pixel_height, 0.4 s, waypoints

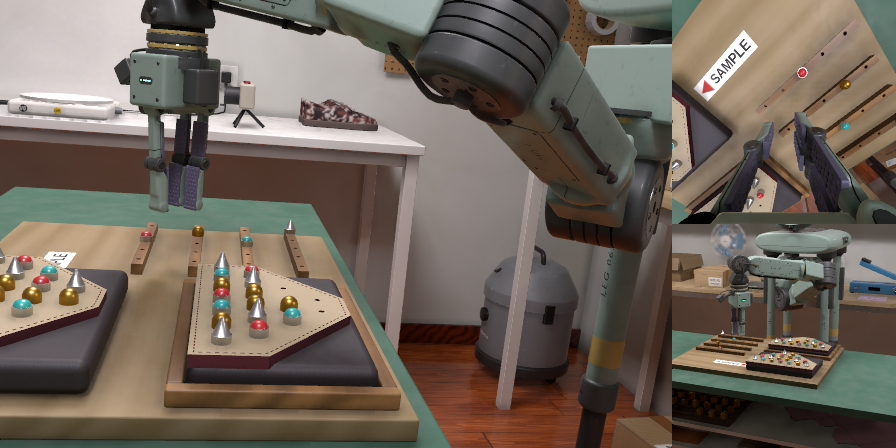R -166 155 801, 1 100 0, 56 0 83, 26. Camera 258, 2 21 98, 100 -9 0

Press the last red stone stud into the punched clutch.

R148194088500500501500
